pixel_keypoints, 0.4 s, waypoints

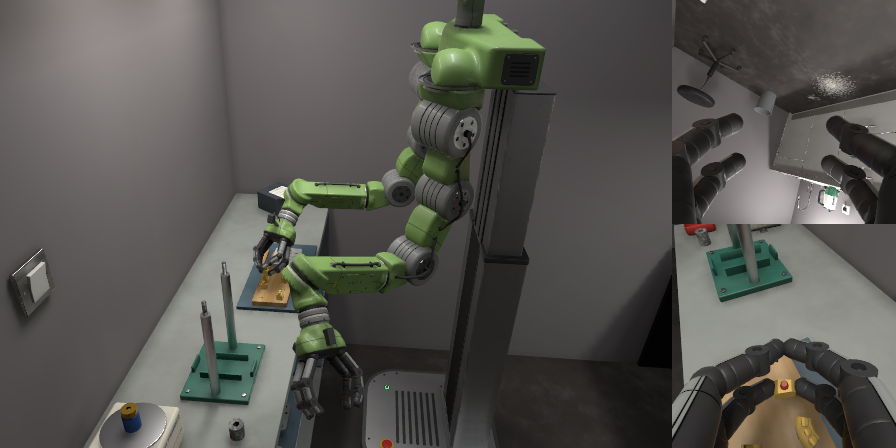R -207 126 1494, -38 86 -34, -89 -23 40, 0, tips 18 -6 147, 18 7 146, -18 15 147, -18 -15 146. L -6 335 959, 23 92 -33, 82 0 57, 66, tips 18 41 147, 18 -41 147, -18 -41 147, -18 41 147. Base. Camera 1711, 1 -88 -48

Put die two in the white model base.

R462502520436547538433542542t500502498i500495498m500493498r500506498 L482674499512763498477776501t500500500i500500500m500500500r500500500 B500500500
